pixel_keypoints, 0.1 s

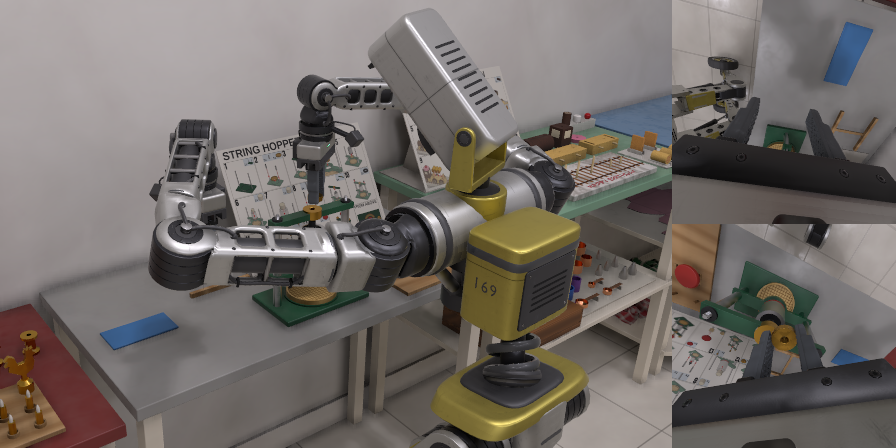R -40 -60 1538, -2 91 42, -26 40 -88, 28. L -244 43 1382, -3 91 42, -61 -35 71, 59. Base. Camera 854, 3 -91 -42

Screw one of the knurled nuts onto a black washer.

R456371498458450495453461500 L363442500355522500376546500
